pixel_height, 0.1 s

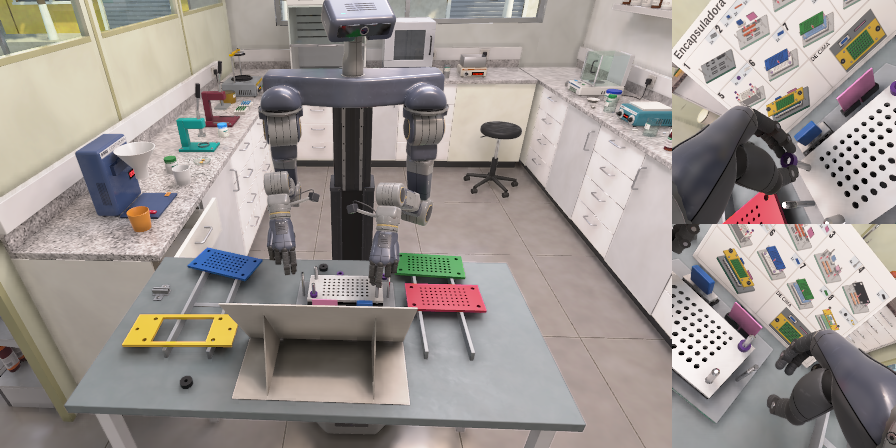R -145 725 957, 0 100 0, 14 0 -99, 34, tips 15 22 124, 24 71 125, 6 72 125, -10 40 66, -21 39 59. L 102 736 901, 0 100 -1, 21 1 98, 14, tips 15 -30 125, 24 -58 125, 6 -60 125, -10 -43 56, -22 -42 51. Base. Camera 854, -1 52 85, 100 2 0

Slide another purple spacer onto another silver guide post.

R289264129500500500499t500501500i500500500m500499500r500500500l500500500 L376280112499500501486t501490497i498505498m500505498r500500500l501501500 B500500500
